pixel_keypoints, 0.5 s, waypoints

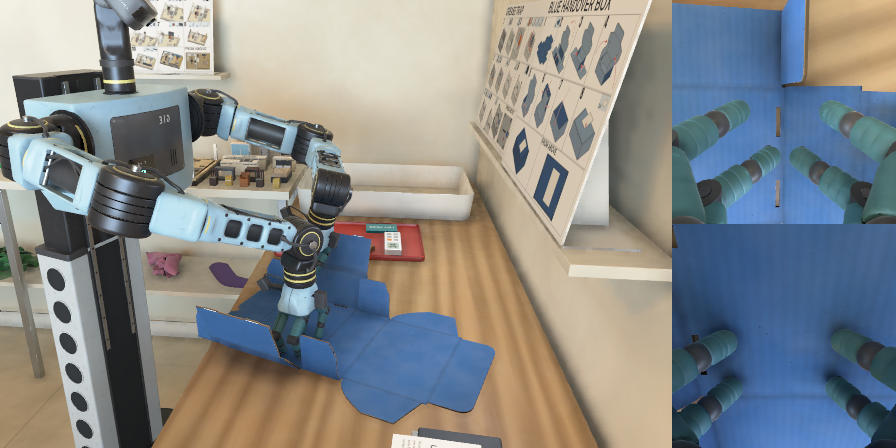R -67 232 1056, 0 94 35, 43 -31 84, 57, tips 18 -36 119, 19 37 119, -19 37 119, -19 -37 119. L -67 101 1214, -26 79 56, 44 -42 79, 45, tips 19 31 128, 19 -30 128, -19 -10 127, -19 12 126. Base. Camera 592, 1 -94 -35

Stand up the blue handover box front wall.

R463602503454702500474669506t500495502i500506502m500503501r500498501 L444480490457552465433559490t500495482i500504483m500484484r500514485 B500500500
